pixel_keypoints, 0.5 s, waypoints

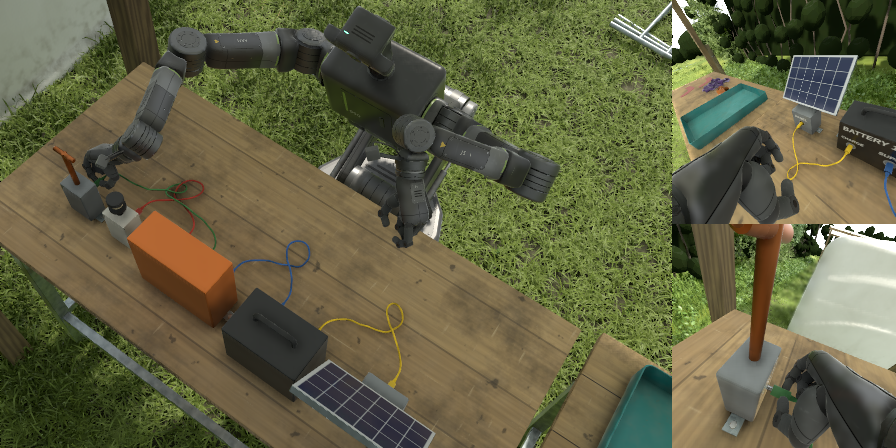R -583 -98 1744, -26 72 64, -82 -52 25, 2, tips 17 35 106, 18 57 109, 6 45 62, -10 43 56, -22 42 51. L 111 22 1483, -39 60 70, -44 -79 44, 15, tips 17 -26 106, 17 -68 108, 7 -43 74, -10 -40 66, -22 -39 60. Base. Camera 1527, 6 -51 -86

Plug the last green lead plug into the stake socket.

R263391495262449495258446494t503523484i506476480m500500500r500499500l500500500 L578461500t499501500i500500500m500499499r500500499l500500500 B500500500
